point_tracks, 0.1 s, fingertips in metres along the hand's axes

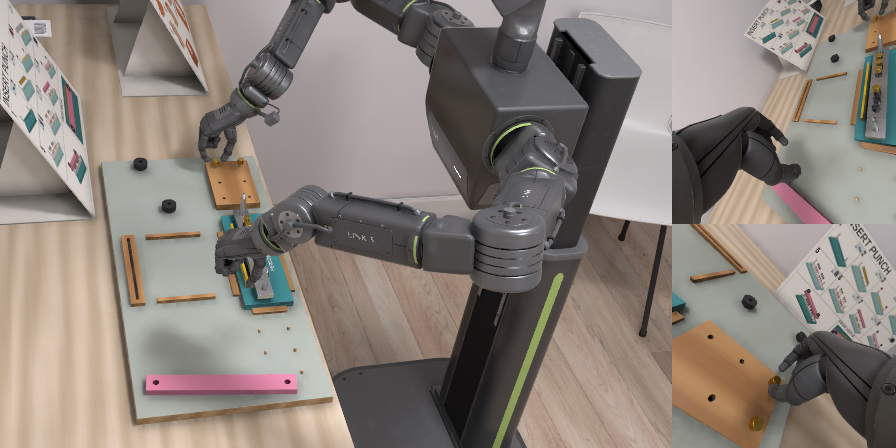R -240 -134 1966, -14 77 62, -96 6 -29, 11, tips 13 23 105, 13 56 105, 5 37 62, -8 34 55, -18 33 50. L -152 80 1534, -14 77 62, 90 36 -25, 18, tips 12 -18 104, 13 -60 106, 6 -37 62, -9 -34 55, -18 -33 50. Base. Camera 1208, 14 -77 -62
0: (218.3, 105.0, 1.892)
1: (222.1, 155.6, 1.971)
2: (206.6, 156.2, 1.962)
3 thumb: (0.013, 0.023, 0.105)
4 index: (0.013, 0.056, 0.105)
5 middle: (0.005, 0.037, 0.062)
6 ring: (-0.008, 0.034, 0.055)
7 little: (-0.018, 0.033, 0.050)
10: (243.8, 214.5, 1.459)
11: (247.9, 279.1, 1.529)
12: (226.6, 269.9, 1.538)
13 thumb: (0.012, -0.018, 0.104)
14 index: (0.013, -0.060, 0.106)
15 middle: (0.006, -0.037, 0.062)
16 ring: (-0.009, -0.034, 0.055)
17 little: (-0.018, -0.033, 0.050)
base: (0.000, 0.000, 0.000)

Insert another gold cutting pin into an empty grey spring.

0: (218.1, 108.1, 1.896)
1: (221.8, 158.5, 1.975)
2: (206.4, 159.1, 1.966)
10: (243.9, 214.4, 1.459)
11: (248.1, 279.0, 1.529)
12: (226.6, 269.7, 1.539)
13 thumb: (0.012, -0.019, 0.104)
14 index: (0.012, -0.060, 0.105)
